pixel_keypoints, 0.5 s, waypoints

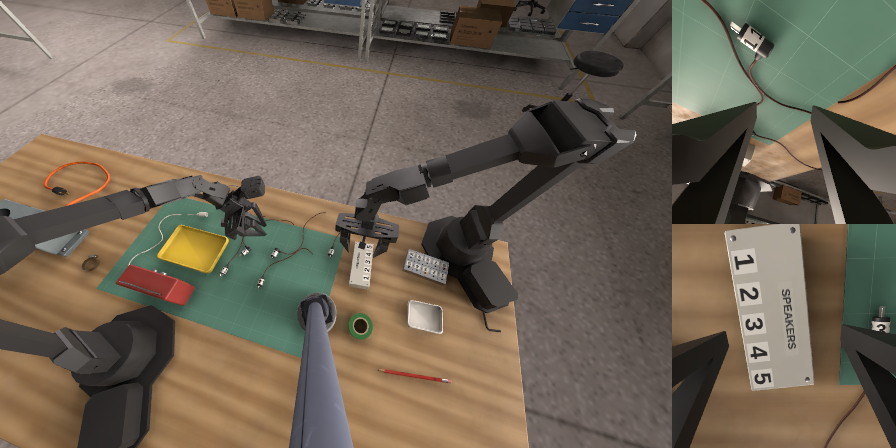R 70 72 611, -5 67 74, -97 -20 11, 66. L -205 12 633, 51 47 72, -20 -75 63, 32. Camera 649, 0 -49 -87

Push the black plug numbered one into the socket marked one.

L397471500433499488423522514
